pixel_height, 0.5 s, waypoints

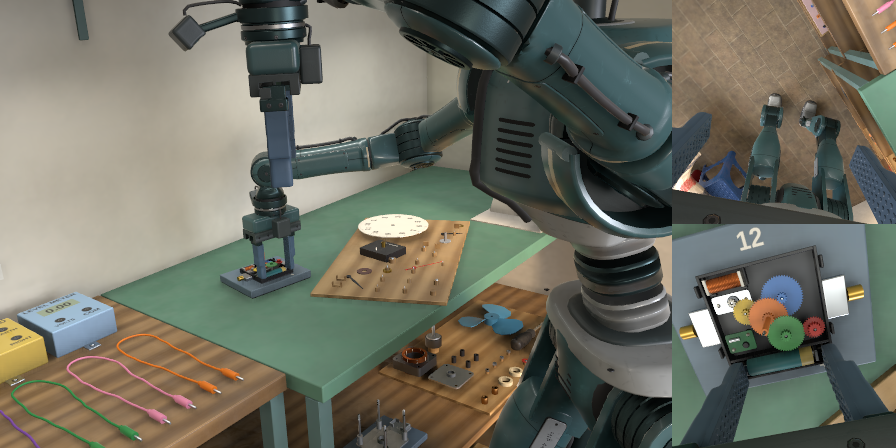R -154 531 1317, 0 100 0, 77 0 63, 59. L -63 161 695, 0 100 0, -3 0 100, 110. Base. Camera 571, -2 32 95, 100 5 0

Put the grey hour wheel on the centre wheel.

R274258059500500500460 B500500500
